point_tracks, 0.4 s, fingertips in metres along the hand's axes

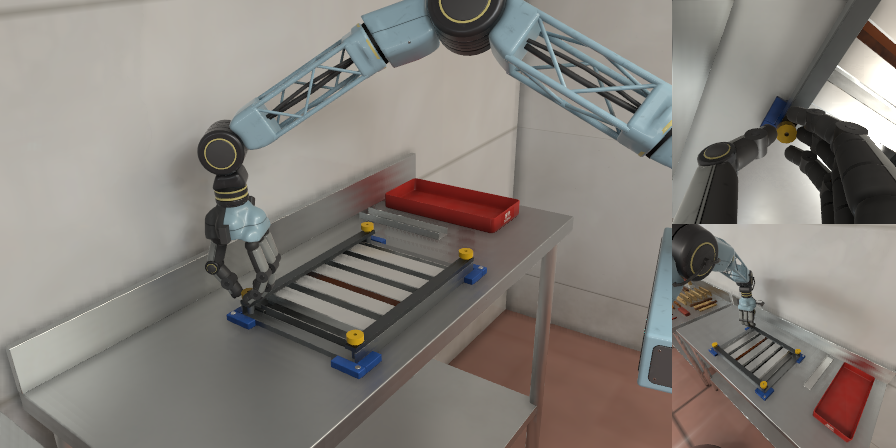R -171 120 1243, 8 92 39, 97 1 -22, 25, tips 0 -21 176, 30 12 175, 0 27 180, -30 12 176. Camera 665, -5 -92 -40
0: (236.2, 228.5, 1.196)
1: (234.3, 285.6, 1.248)
2: (256.3, 286.3, 1.238)
3 thumb: (0.000, -0.021, 0.176)
4 index: (0.030, 0.012, 0.175)
5 middle: (0.000, 0.027, 0.180)
6 ring: (-0.030, 0.012, 0.176)

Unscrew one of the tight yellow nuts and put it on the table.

0: (237.3, 227.1, 1.198)
1: (235.3, 282.8, 1.255)
2: (257.1, 286.9, 1.232)
3 thumb: (0.000, -0.025, 0.175)
4 index: (0.030, 0.017, 0.175)
5 middle: (0.000, 0.031, 0.179)
6 ring: (-0.030, 0.017, 0.176)
